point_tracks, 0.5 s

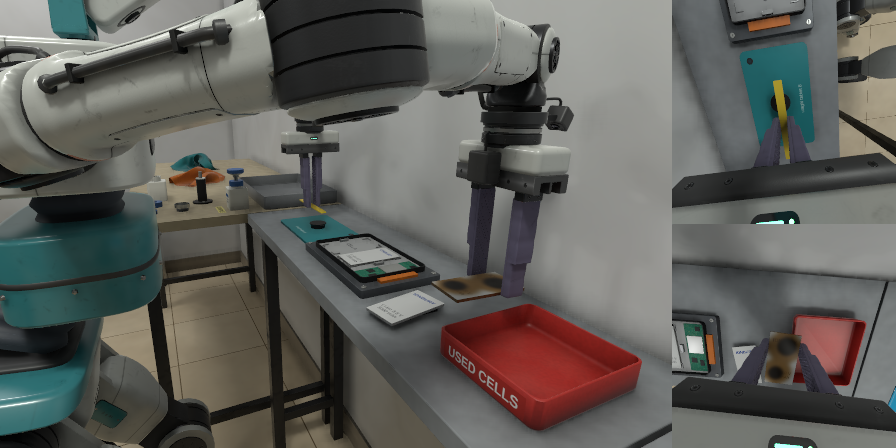R 200 66 510, -1 96 27, 34 26 -90, 53. L -58 -55 976, 1 96 27, -91 12 -39, 13. Base. Camera 1100, 0 -96 -28
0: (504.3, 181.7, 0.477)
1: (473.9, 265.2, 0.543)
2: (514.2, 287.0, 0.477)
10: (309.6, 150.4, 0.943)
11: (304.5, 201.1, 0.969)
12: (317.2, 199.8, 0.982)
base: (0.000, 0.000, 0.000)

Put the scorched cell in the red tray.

0: (572.9, 201.9, 0.405)
1: (530.6, 296.3, 0.469)
2: (582.2, 325.0, 0.407)
10: (309.7, 150.5, 0.943)
11: (307.0, 200.9, 0.972)
12: (314.9, 200.1, 0.980)
